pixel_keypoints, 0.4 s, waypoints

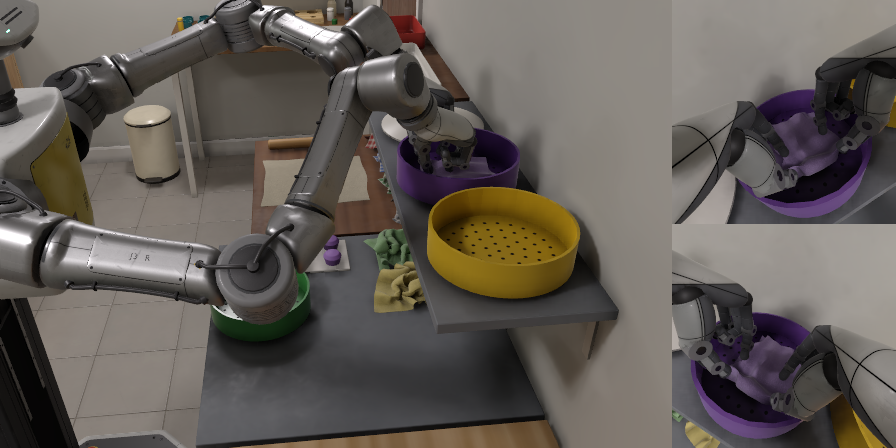R 179 -100 1125, -3 64 77, 98 -13 15, 10, tips 15 32 134, 17 69 135, 7 48 80, -11 44 71. L 172 -141 1191, 2 97 25, -100 1 3, 10, tips 15 -31 134, 16 -69 136, 7 -47 80, -11 -43 71. Base. Camera 919, -3 -84 -54

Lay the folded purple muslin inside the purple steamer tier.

R611353512594431511607429510t500500500i500500500m500500500r500500500 L592303510584401510598401510t500500500i500499500m500500499r500500500 B500500500
